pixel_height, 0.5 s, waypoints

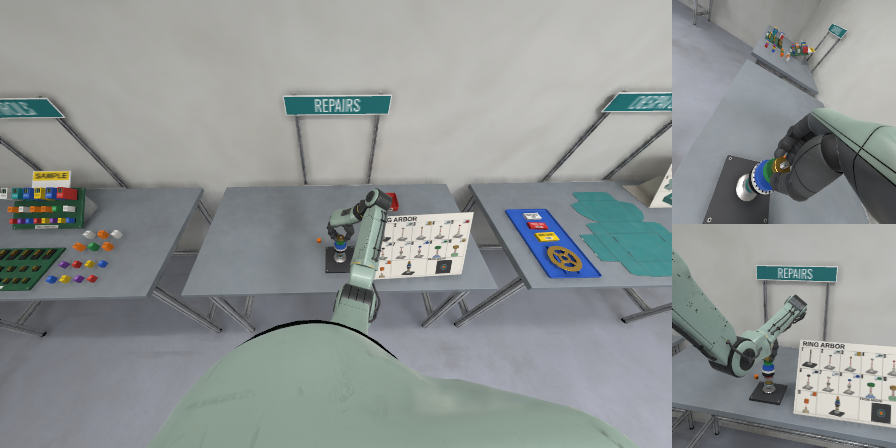R 18 761 547, 0 100 0, -95 0 32, 21, tips 20 34 149, 31 74 150, 8 74 150, -13 48 76. Base. Head -18 51. Camera 953, 0 78 63, 100 0 0

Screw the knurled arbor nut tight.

R340236192500592499485t501514496i499491497m500492497r500501494 B499500500
